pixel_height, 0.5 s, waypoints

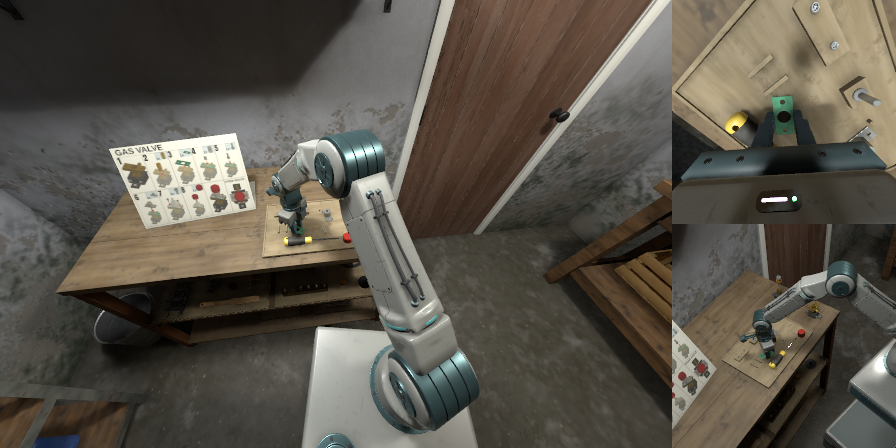R -148 660 535, 1 100 0, 43 -1 90, 27. Camera 691, 0 77 64, 100 0 0

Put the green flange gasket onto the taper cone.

R313214106500484500494
